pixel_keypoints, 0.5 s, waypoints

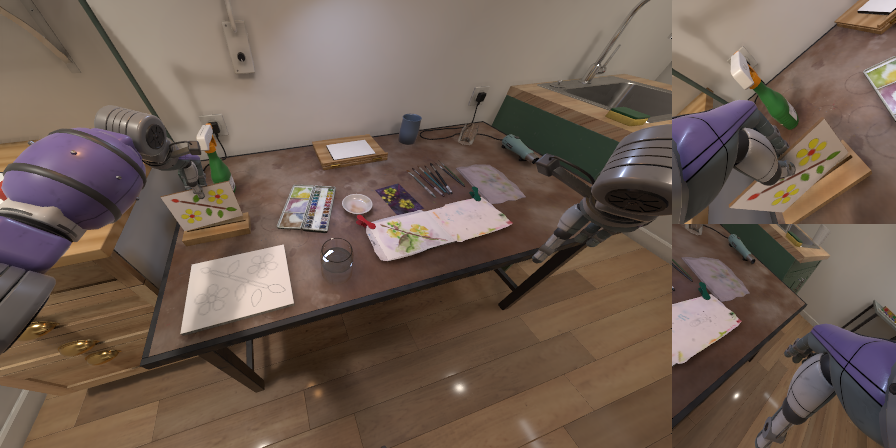R 405 37 420, -1 69 72, 88 -34 34, 96, tips 15 -12 123, 21 106 124, 4 106 125, -13 107 122. L -346 -82 593, -1 73 68, 21 67 -72, 0, tips 15 -39 124, 20 -54 126, 4 -52 125, -13 -49 121. Base. Camera 522, 0 -69 -72

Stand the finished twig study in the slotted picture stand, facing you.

R789452497710547502747514493t500500500i500500500m500500500r500500500 L346385508365454507367448507t499483493i500512495m500505498r500502499 B500499500
